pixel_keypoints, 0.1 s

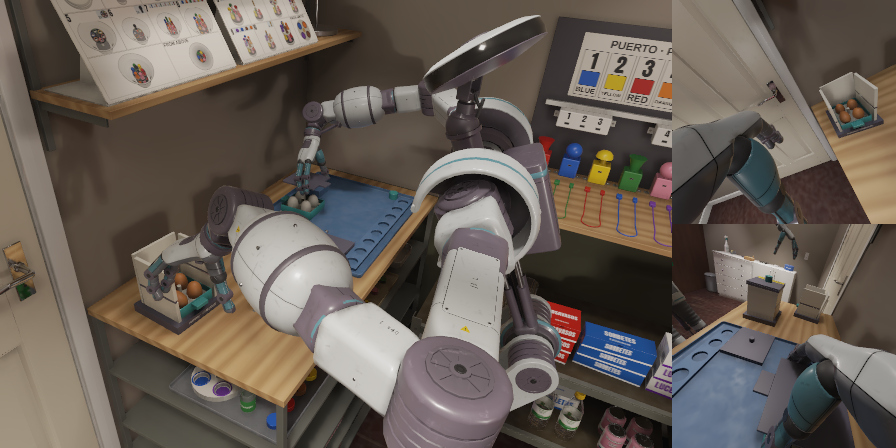R -72 -151 1826, 21 91 37, -52 42 -74, 119, tips 21 -12 152, 30 135 150, 6 128 155. L -273 140 966, -7 86 51, 96 20 -22, 119, tips 22 14 152, 30 -130 154, 6 -130 154. Base. Camera 931, 5 -86 -51

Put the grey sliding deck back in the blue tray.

R476388527492423524474443531t500509502i499495503m500497500 L354530500391620500328595500
